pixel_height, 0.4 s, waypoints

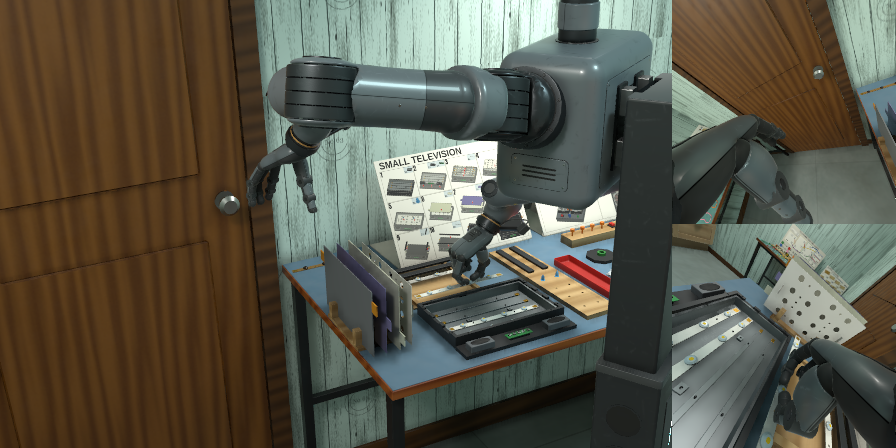R 276 923 1776, -4 100 0, -92 -3 -40, 1, tips 17 33 107, 25 56 109, 6 44 64, -13 42 57. L -123 566 1464, 0 100 -1, 81 0 -59, 96, tips 17 13 122, 29 -106 123, 6 -107 125, -18 -107 121. Base. Camera 968, -2 39 92, 100 5 0

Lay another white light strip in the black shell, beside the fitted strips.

R489298032500499499499t501506498i500494497m500501499r500501499 L286200401501500499500 B501500500
